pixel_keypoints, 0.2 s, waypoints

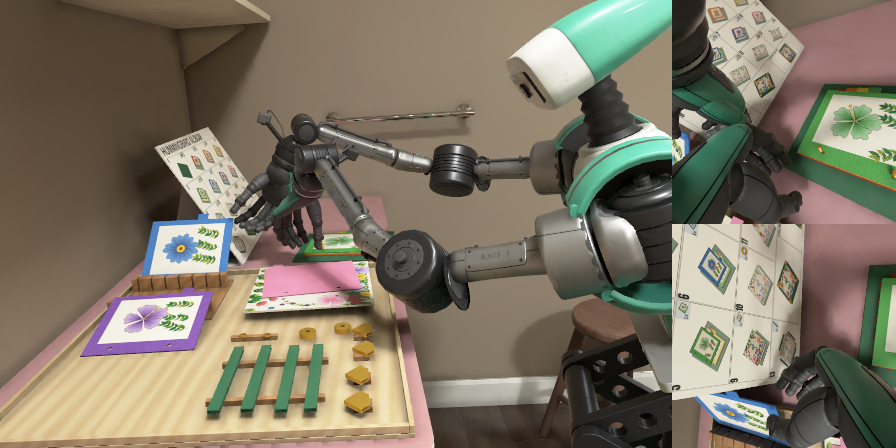R -200 -20 1164, -70 64 -31, 10 53 84, 31, tips 15 25 124, 21 70 125, 4 70 125, -12 70 122, -27 73 110. L -54 34 1167, 21 90 39, 67 16 -72, 31, tips 15 -24 125, 21 -70 125, 3 -70 125, -13 -71 121, -28 -72 109. Base. Camera 385, -7 -96 -26

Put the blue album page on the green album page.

R435442494389487495395504490t500504500i500496500m500495500r500495500l500497500 L460444500t500500500i500500500m500500500r500501500l500500500 B500500500
